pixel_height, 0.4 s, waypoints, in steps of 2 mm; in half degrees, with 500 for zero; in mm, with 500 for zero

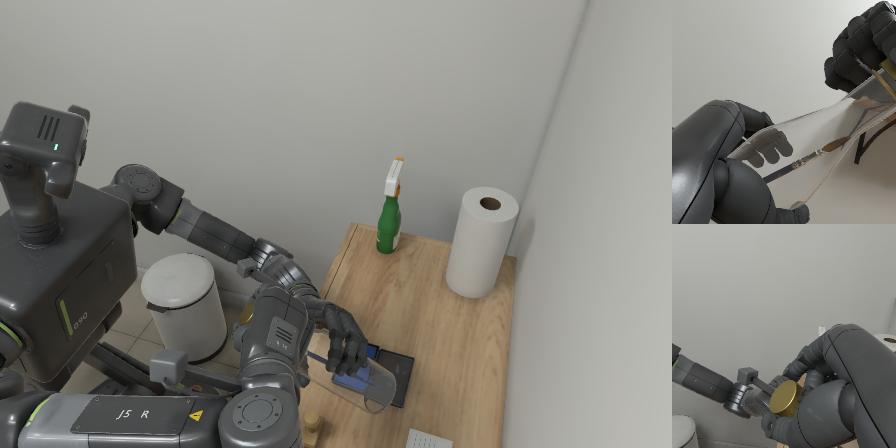R -113 511 393, -43 69 59, 44 -41 80, 11, tips 16 29 125, 15 67 126, 6 43 73, -10 40 66, -21 39 60. L -23 594 364, -2 11 -99, -72 69 9, 44, tips 13 -17 123, 21 -76 125, 5 -77 124, -13 -81 121, -27 -92 108. Camera 1666, 0 67 74, 100 0 0

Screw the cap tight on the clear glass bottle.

R248311578523524499489t504536482i507461482m500501495r500500497l501500496 L318369536501500501485t504466491i500515498m500511497r500504499l501502501
